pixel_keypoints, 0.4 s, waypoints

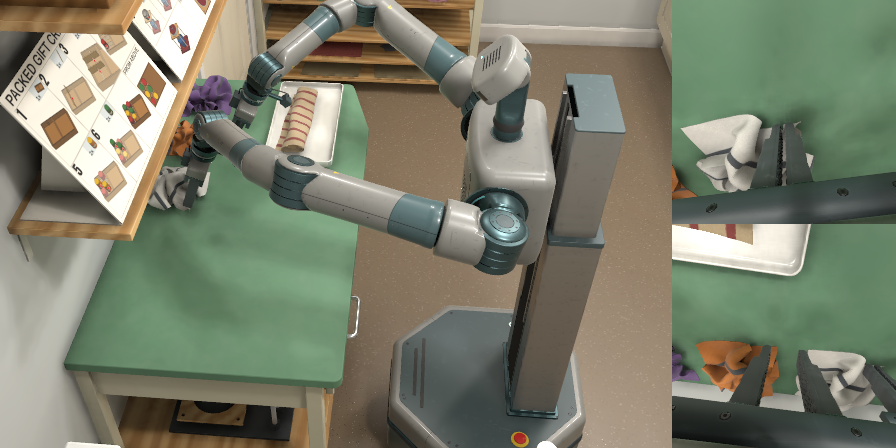R -290 -221 2166, -45 62 65, -11 68 -72, 37. L -379 -60 2078, -33 67 67, -10 68 -73, 6. Base. Camera 2195, -2 -73 -69

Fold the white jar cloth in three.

R409329500394367500390386500 L363415501353468503354461500 B500500500
